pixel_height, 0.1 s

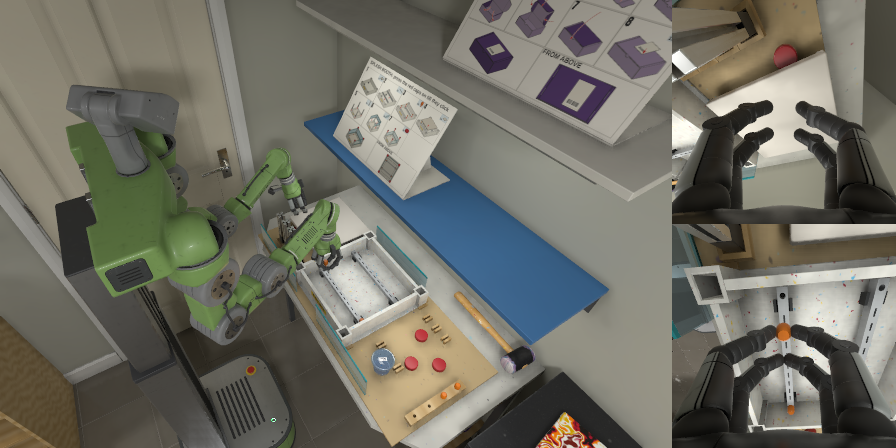R -31 1128 940, 0 100 -1, 88 0 47, 13, tips 18 -15 146, 18 14 146, -18 6 143, -18 -7 143. L -144 1091 1204, 26 97 2, -10 1 99, 24, tips 18 20 147, 18 -20 146, -18 -20 147, -18 20 146. Base. Camera 1240, 0 70 71, 100 0 0

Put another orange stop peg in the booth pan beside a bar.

R323261094501495500487t500507497i500489496m500497499r500502499 L300207149500500500499i500500499m500500500r500499500 B500500500
